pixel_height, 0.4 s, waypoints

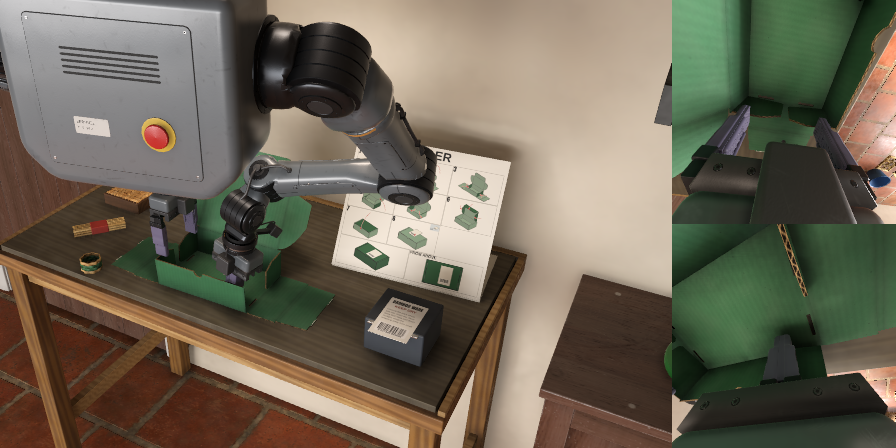R -196 888 1181, -15 98 8, 79 17 -59, 0. L -333 837 1306, 0 100 1, -44 1 -90, 93. Base. Camera 927, 1 52 85, 100 -2 0

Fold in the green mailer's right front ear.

R239290040500500500501 L176241081499501500501 B500500500
